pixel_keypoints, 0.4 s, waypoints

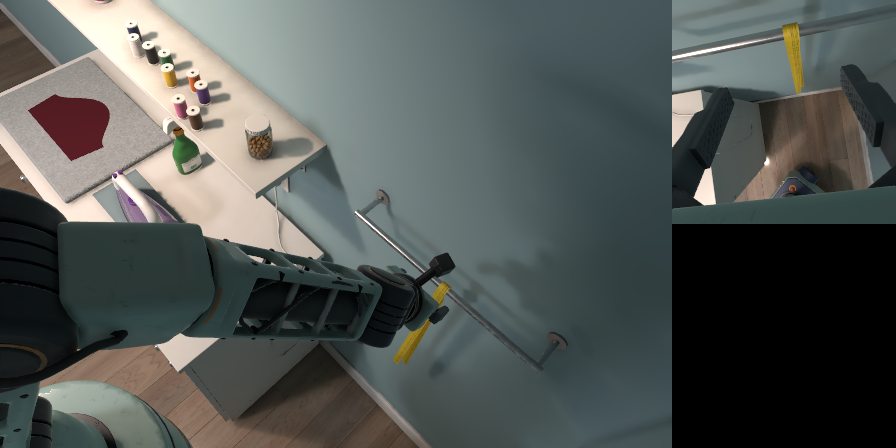R 138 111 764, 40 7 91, 70 62 -35, 80. Camera 2039, 4 -54 -84

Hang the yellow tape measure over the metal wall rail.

done
